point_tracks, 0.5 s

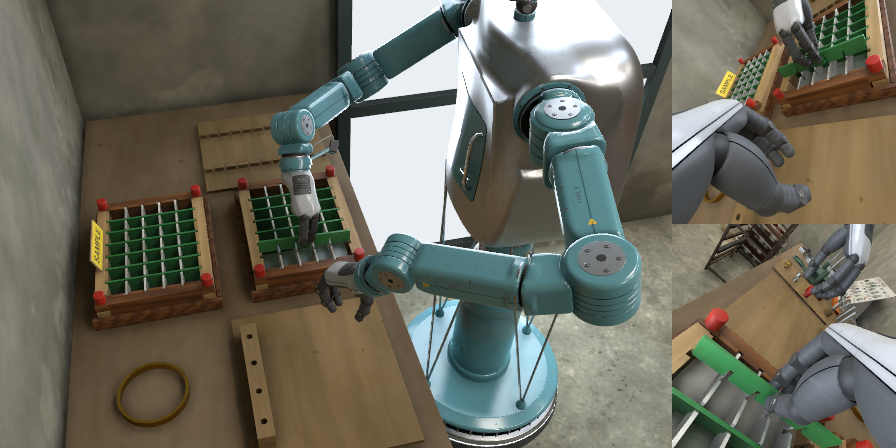R -60 25 1385, -4 78 63, 17 62 -76, 1, tips 15 38 125, 21 53 126, 4 55 125. L 20 148 1191, 1 73 69, 80 41 -44, 33, tips 15 -23 124, 21 -71 125, 4 -71 126. Base. Camera 1065, 0 -73 -69
0: (306.2, 187.7, 1.309)
1: (304.8, 232.1, 1.393)
2: (306.2, 238.8, 1.376)
3: (0.015, 0.038, 0.125)
4: (0.021, 0.053, 0.126)
5: (0.004, 0.055, 0.125)
10: (347.0, 260.3, 1.109)
11: (359.0, 314.6, 1.180)
12: (334.4, 300.4, 1.203)
13: (0.015, -0.023, 0.124)
14: (0.021, -0.071, 0.125)
15: (0.004, -0.071, 0.126)
base: (0.000, 0.000, 0.000)

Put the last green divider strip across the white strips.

0: (306.7, 192.3, 1.317)
1: (306.3, 236.4, 1.400)
2: (307.6, 242.7, 1.385)
3: (0.015, 0.041, 0.124)
4: (0.021, 0.051, 0.125)
5: (0.004, 0.054, 0.125)
10: (347.0, 260.3, 1.109)
11: (359.1, 314.6, 1.180)
12: (334.3, 300.4, 1.203)
